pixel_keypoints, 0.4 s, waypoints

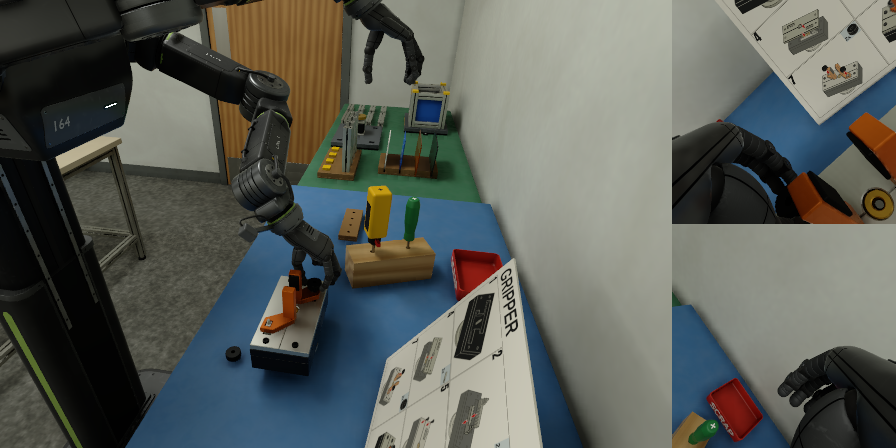R 94 -261 690, -1 86 51, 99 -5 12, 58, tips 12 4 105, 18 74 106, 3 75 106, -11 75 102, -23 77 91. L -40 106 709, -3 86 51, -98 -13 16, 24, tips 12 -22 105, 20 -57 105, 5 -61 105, -8 -33 55, -17 -33 50. Base. Camera 570, 3 -86 -51

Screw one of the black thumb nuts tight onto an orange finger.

R558164503529280502574279503t500500500i500500500m500500500r500500500l500499500 L477501503473578512481590497t501485495i500505498m500507498r500500497l500500497 B500500500
